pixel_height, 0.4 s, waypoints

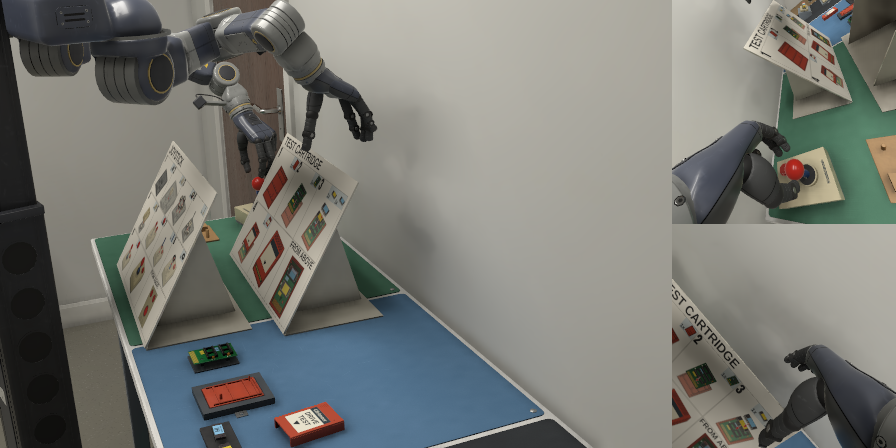R -17 344 1421, 0 100 0, 80 0 60, 96, tips 15 -12 123, 21 106 124, 4 106 125, -13 107 122, -28 104 102. L -214 526 1891, 0 100 -1, -72 1 69, 44, tips 15 -18 124, 24 -76 125, 6 -76 126, -10 -41 66, -21 -39 60. Base. Camera 666, -1 34 94, 100 4 0

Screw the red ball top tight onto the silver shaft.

R333138322500500500500t500500500 L233156175500500500500t500501500i500500500l500500500 B500500500
